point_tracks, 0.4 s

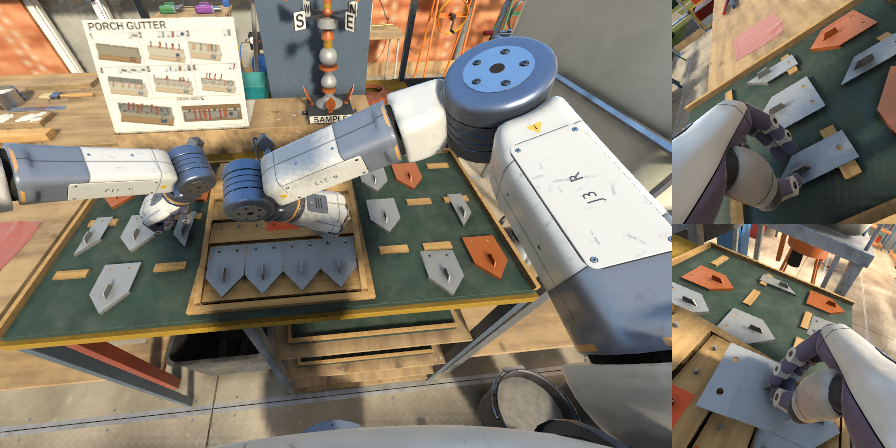R -16 -9 577, 4 33 94, 99 -13 0, 0, tips 15 40 124, 23 52 125, 7 54 125, -10 42 56, -22 42 51. L -384 -4 656, -7 53 85, 99 -4 11, 20, tips 15 -29 124, 24 -65 126, 6 -64 125, -10 -40 66, -21 -39 59. Base. Camera 558, 0 -65 -76
0: (322.9, 194.3, 0.464)
1: (322.8, 219.3, 0.577)
2: (332.1, 218.1, 0.577)
3: (0.015, 0.040, 0.124)
4: (0.023, 0.052, 0.125)
5: (0.007, 0.054, 0.125)
6: (-0.010, 0.042, 0.056)
7: (-0.022, 0.042, 0.051)
10: (152.0, 190.5, 0.554)
11: (185.5, 221.2, 0.658)
12: (167.9, 221.9, 0.654)
13: (0.015, -0.029, 0.124)
14: (0.024, -0.065, 0.126)
15: (0.006, -0.064, 0.125)
16: (-0.010, -0.040, 0.066)
17: (-0.021, -0.039, 0.059)
base: (0.000, 0.000, 0.000)

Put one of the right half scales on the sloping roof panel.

0: (309.2, 214.1, 0.474)
1: (311.9, 234.2, 0.588)
2: (321.1, 233.3, 0.588)
3: (0.017, 0.057, 0.118)
4: (0.021, 0.044, 0.122)
5: (0.006, 0.047, 0.122)
6: (-0.011, 0.042, 0.057)
10: (152.2, 190.5, 0.555)
11: (185.6, 221.2, 0.658)
12: (168.0, 221.9, 0.654)
15: (0.006, -0.064, 0.126)
